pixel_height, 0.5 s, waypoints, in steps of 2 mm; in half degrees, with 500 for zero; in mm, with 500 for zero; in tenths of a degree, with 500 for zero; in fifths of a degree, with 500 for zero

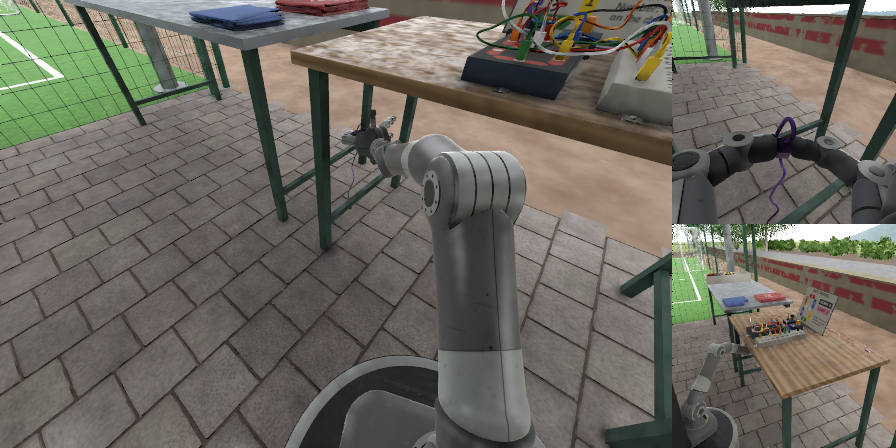R 83 440 887, -26 19 95, 96 -3 27, 7, tips 0 -17 157, 30 125 157, 0 14 160, -30 119 162. Base. Head 17 46. Camera 968, 0 72 70, 100 0 0

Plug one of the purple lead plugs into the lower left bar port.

R355119280517499504493t500523485i500502499m500464472r500502499 B500500500
